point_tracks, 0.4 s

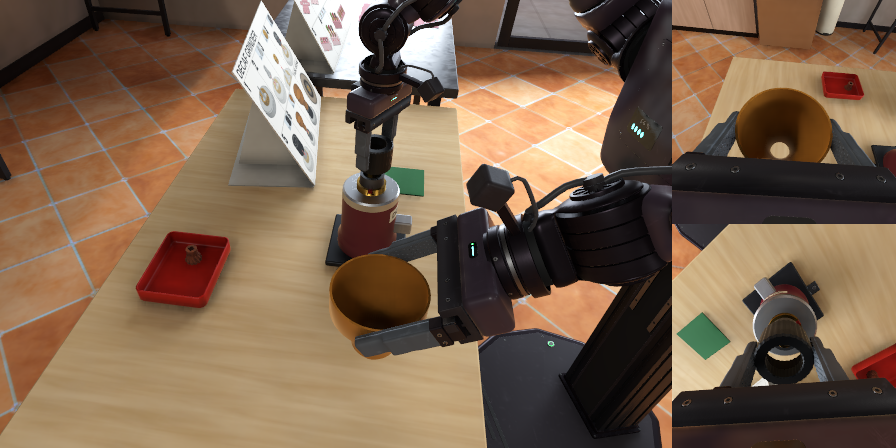R 64 -117 783, -2 75 67, -63 51 -59, 59. L 39 72 458, -83 32 45, 15 -66 74, 94. Base. Camera 641, 2 -75 -67
0: (380.3, 84.2, 0.703)
1: (387.2, 142.8, 0.806)
2: (359.7, 162.8, 0.759)
10: (498.2, 262.8, 0.404)
11: (380.2, 255.7, 0.500)
12: (369.9, 347.9, 0.416)
base: (0.000, 0.000, 0.000)

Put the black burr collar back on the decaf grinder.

0: (378.3, 97.2, 0.715)
1: (384.4, 154.6, 0.815)
2: (360.6, 172.3, 0.775)
10: (497.8, 262.9, 0.404)
11: (379.7, 257.8, 0.498)
12: (369.9, 345.1, 0.418)
